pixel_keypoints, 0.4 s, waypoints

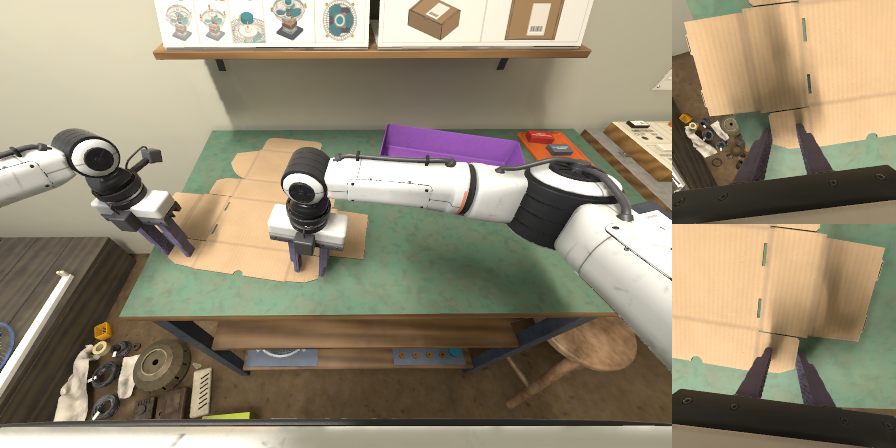R -56 92 565, -7 61 79, 99 16 -4, 41. L -357 56 594, 6 63 78, 99 8 -13, 41. Base. Head 0 52. Camera 514, 0 -62 -78

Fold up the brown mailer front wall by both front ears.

R471507478458554481483561482 L307478479352534481331530482 B500500500
